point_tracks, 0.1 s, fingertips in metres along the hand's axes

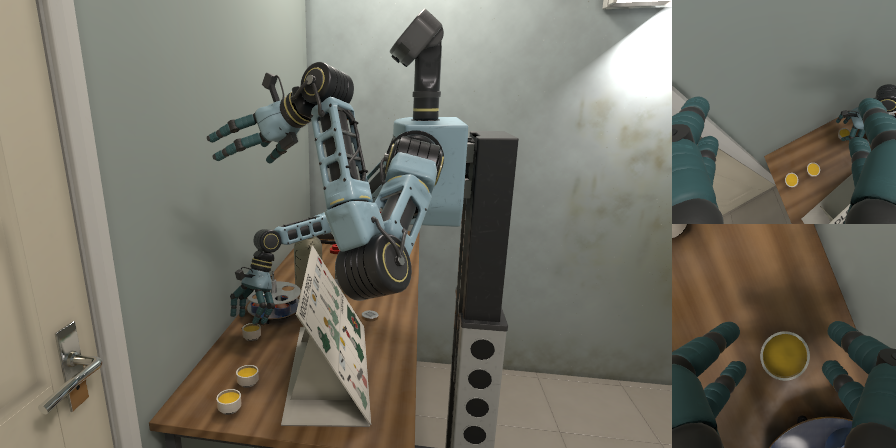R -248 262 1290, -22 97 -8, -84 -15 52, 68, tips 19 -42 131, 19 42 131, -19 41 131, -19 -41 131. L -176 -146 873, -74 36 57, 59 -7 80, 112, tips 19 66 131, 19 -66 131, -19 -66 131, -19 66 131. Base. Camera 684, -1 -96 -28
0: (258.0, 273.7, 1.300)
1: (259.5, 319.0, 1.267)
2: (236.8, 311.1, 1.313)
3 thumb: (0.019, -0.042, 0.131)
4 index: (0.019, 0.042, 0.131)
5 middle: (-0.019, 0.041, 0.131)
6 ring: (-0.019, -0.041, 0.131)
10: (285.4, 116.6, 0.804)
11: (267.8, 149.3, 0.925)
12: (216.1, 145.1, 0.820)
13 thumb: (0.019, 0.066, 0.131)
14 index: (0.019, -0.066, 0.131)
15 middle: (-0.019, -0.066, 0.131)
16 ring: (-0.019, 0.066, 0.131)
base: (0.000, 0.000, 0.000)

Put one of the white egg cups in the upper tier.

0: (256.5, 282.8, 1.303)
1: (258.1, 328.1, 1.269)
2: (235.4, 320.1, 1.315)
5 middle: (-0.019, 0.042, 0.131)
6 ring: (-0.019, -0.042, 0.131)
10: (285.3, 116.6, 0.804)
11: (267.7, 149.3, 0.925)
12: (216.1, 145.0, 0.820)
